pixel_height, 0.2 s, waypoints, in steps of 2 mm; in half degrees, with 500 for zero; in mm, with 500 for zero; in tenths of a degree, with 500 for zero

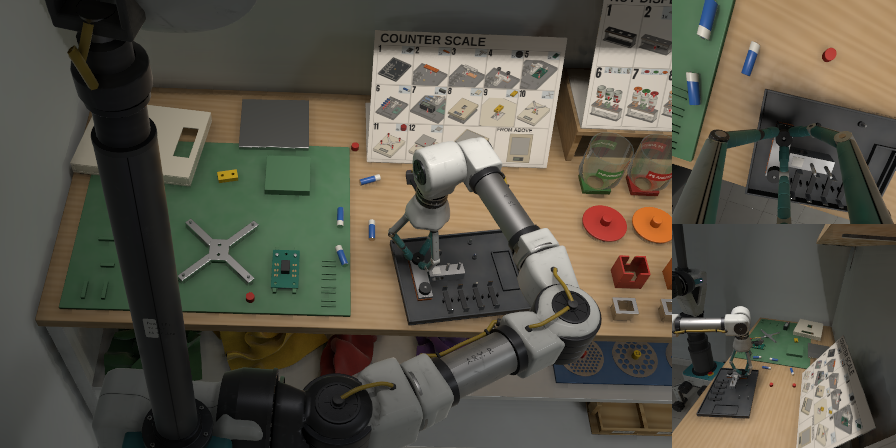R 231 1342 896, 1 100 0, 99 -1 -15, 18, tips 0 -15 198, 12 8 198, -15 9 198. Base. Camera 2161, 4 81 59, 100 -5 0

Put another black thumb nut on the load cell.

R418256409501620501500t499519494i467487484m534482482 B500501500
